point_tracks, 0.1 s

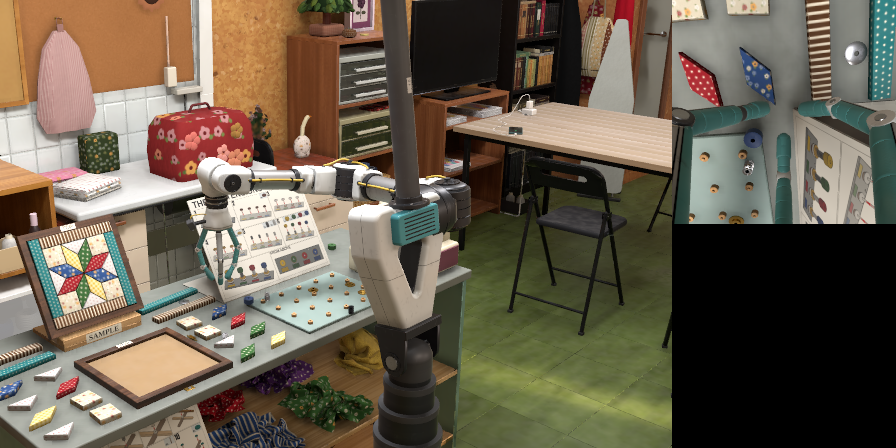R -314 144 2264, -1 94 33, -20 -33 92, 32, tips 0 -23 199, 19 12 199, -19 11 199. Base. Camera 1717, 1 -95 -32
0: (217.1, 234.7, 2.224)
1: (219.6, 280.2, 2.240)
2: (218.2, 272.7, 2.288)
3: (0.000, -0.023, 0.199)
4: (0.019, 0.012, 0.199)
5: (-0.019, 0.011, 0.199)
base: (0.000, 0.000, 0.000)

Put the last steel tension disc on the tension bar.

0: (200.7, 236.0, 2.214)
1: (205.3, 281.2, 2.233)
2: (200.1, 274.1, 2.277)
3: (0.000, -0.022, 0.199)
4: (0.019, 0.011, 0.199)
